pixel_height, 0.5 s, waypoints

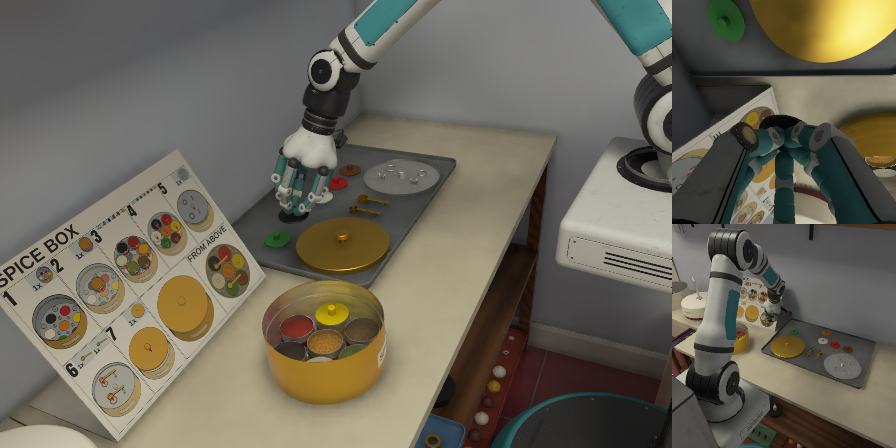R -123 545 944, -37 92 -13, 7 -12 -99, 10, tips 0 -11 146, 10 -3 146, 7 10 147, -9 13 146, -14 -5 147. Base. Camera 708, -5 53 85, 100 9 0

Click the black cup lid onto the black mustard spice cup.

R291276146499500500490t500506497i493502496m496492496r503494497l507504496 B500500500
